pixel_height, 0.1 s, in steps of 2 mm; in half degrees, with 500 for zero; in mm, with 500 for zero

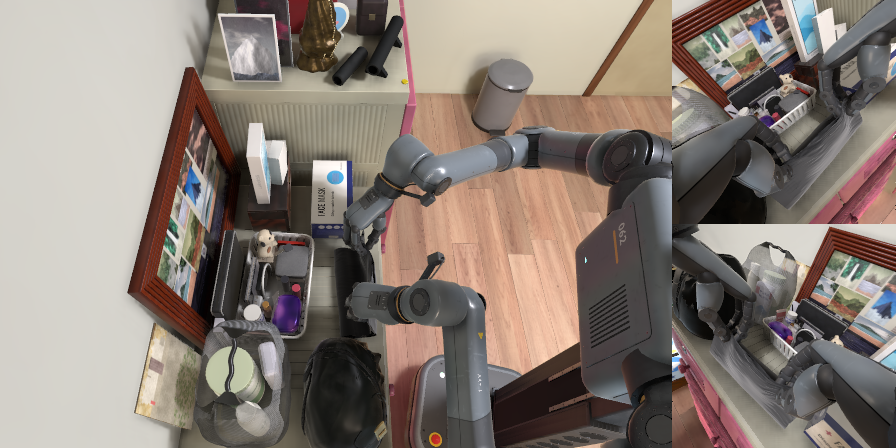R 82 866 462, 10 96 -26, -93 -1 -37, 0, tips 17 43 121, 25 59 124, 6 60 125, -13 54 121. L 84 865 325, 7 99 15, 97 -4 -22, 0, tips 17 -43 121, 25 -59 125, 6 -59 124, -13 -56 121. Camera 2058, 1 86 51, 100 -2 0

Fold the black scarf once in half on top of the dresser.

R367244596500500501499t503518492i499486494m500492496r500500500 L371303597t503483493i499515494m500507497r500501500
